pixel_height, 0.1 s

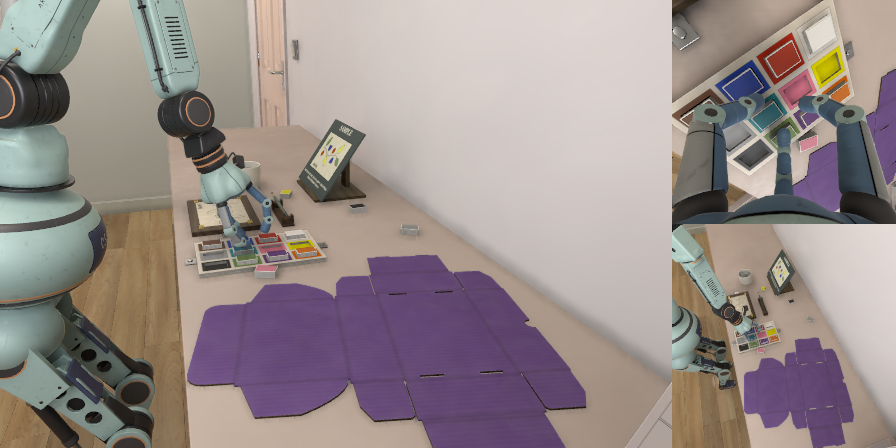R -167 372 942, 37 92 11, 71 -20 -68, 46, tips 0 -34 147, 24 14 146, -28 16 147. Base. Camera 418, 0 35 94, 100 0 0

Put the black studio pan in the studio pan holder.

R266224060495489503499t500502499i502501500m501499500 B500500500
